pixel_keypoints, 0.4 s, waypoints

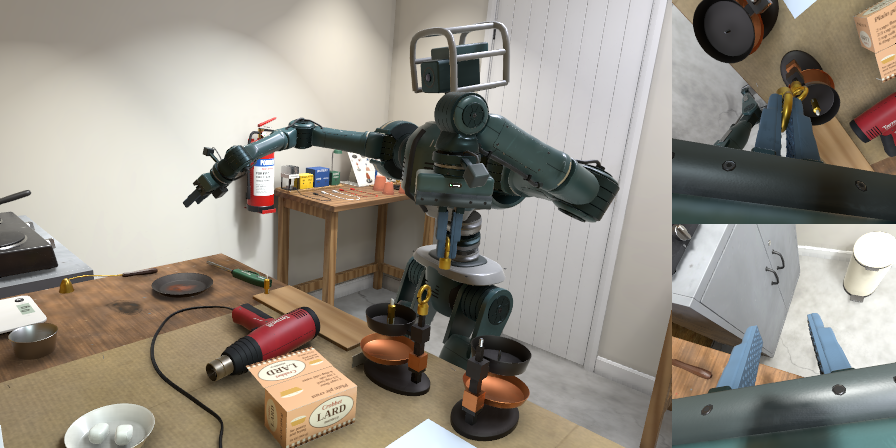R -425 -68 1469, -72 55 42, 35 -23 91, 45. L 173 40 775, -4 96 26, -99 -7 11, 7. Base. Camera 1394, 5 -97 -25

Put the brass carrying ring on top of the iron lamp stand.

R382429500350467497365461503 L654479433638597432651597435 B500500500
